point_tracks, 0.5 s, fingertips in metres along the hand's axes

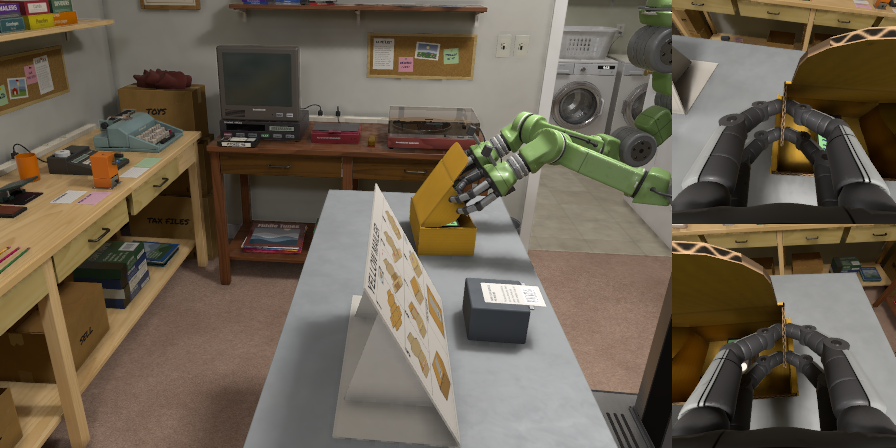R 304 -127 1560, -83 50 26, 7 -37 93, 0, tips 18 -6 146, 18 7 146, -18 7 146, -18 -6 145. L 298 -52 1386, -83 51 23, -1 -42 91, 0, tips 19 6 146, 18 -7 146, -18 -8 146, -18 5 146. Base. Camera 1522, 1 -92 -40
0: (483.7, 154.0, 1.529)
1: (445.2, 178.0, 1.551)
2: (444.4, 175.9, 1.569)
3 thumb: (0.018, -0.006, 0.146)
4 index: (0.018, 0.007, 0.146)
5 middle: (-0.018, 0.007, 0.146)
6 ring: (-0.018, -0.006, 0.145)
10: (499.9, 175.7, 1.358)
11: (455.3, 200.1, 1.395)
12: (457.0, 203.2, 1.377)
13 thumb: (0.019, 0.006, 0.146)
14 index: (0.018, -0.007, 0.146)
15 middle: (-0.018, -0.008, 0.146)
16 ring: (-0.018, 0.005, 0.146)
base: (0.000, 0.000, 0.000)

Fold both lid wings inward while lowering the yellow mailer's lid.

0: (492.8, 178.3, 1.559)
1: (450.3, 189.4, 1.565)
2: (449.1, 187.0, 1.584)
3 thumb: (0.018, 0.018, 0.132)
4 index: (0.018, -0.025, 0.125)
5 middle: (-0.018, -0.025, 0.125)
6 ring: (-0.018, 0.024, 0.126)
10: (510.5, 204.9, 1.381)
11: (461.0, 214.2, 1.405)
12: (462.4, 217.4, 1.387)
13 thumb: (0.019, -0.018, 0.131)
14 index: (0.018, 0.026, 0.124)
15 middle: (-0.018, 0.025, 0.125)
16 ring: (-0.018, -0.026, 0.125)
